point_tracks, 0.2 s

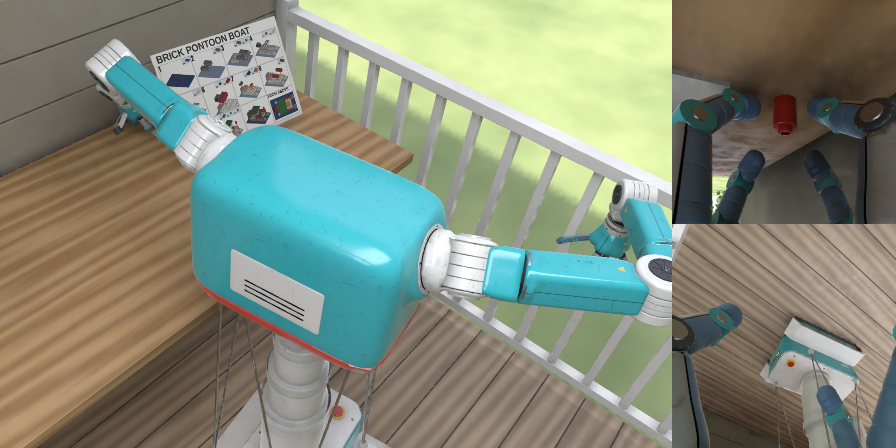R 582 101 1449, -11 72 68, -73 41 -55, 75, tips 0 -44 123, 96 0 108, 0 44 123, -96 0 109. L -554 -311 1869, 10 23 97, -90 44 -1, 45, tips 0 30 123, 30 0 123, 0 -29 123, -29 0 123. Base. Camera 1134, 10 -72 -68
0: (614.7, 229.5, 1.367)
1: (603.7, 258.4, 1.475)
2: (582.1, 277.1, 1.424)
3: (0.000, -0.044, 0.123)
4: (0.096, 0.000, 0.108)
5: (0.000, 0.044, 0.123)
6: (-0.096, 0.000, 0.109)
10: (127.7, 99.1, 1.753)
11: (134.5, 121.2, 1.869)
12: (154.8, 111.3, 1.870)
13: (0.000, 0.030, 0.123)
14: (0.030, 0.000, 0.123)
15: (0.000, -0.029, 0.123)
16: (-0.029, 0.000, 0.123)
base: (0.000, 0.000, 0.000)

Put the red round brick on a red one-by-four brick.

0: (614.7, 229.6, 1.367)
1: (603.7, 258.4, 1.475)
2: (582.1, 277.2, 1.423)
4: (0.096, 0.000, 0.109)
5: (0.000, 0.045, 0.123)
6: (-0.095, 0.000, 0.109)
10: (127.8, 99.1, 1.754)
11: (137.7, 119.7, 1.870)
12: (151.8, 112.8, 1.870)
13: (0.000, 0.017, 0.123)
14: (0.018, 0.000, 0.123)
15: (0.000, -0.016, 0.123)
16: (-0.017, 0.000, 0.123)
